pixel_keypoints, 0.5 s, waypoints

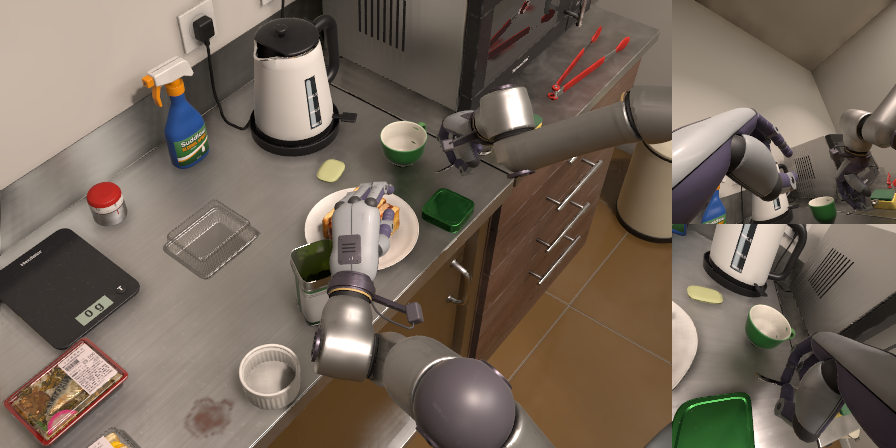R 222 -105 1451, 4 67 74, -29 -70 65, 0, tips 17 42 112, 24 57 114, 6 32 82, -11 28 72. L 73 -31 1171, 35 -39 85, 22 92 34, 5, tips 16 -32 137, 24 -70 138, 6 -36 98, -11 -31 88. Camera 1045, -3 -67 -74

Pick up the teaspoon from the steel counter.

R607331392587424392580412392t500501499i500497498m500500501r500500500 L494476516543453503537435511t500500500i501500500m500500500r500500500
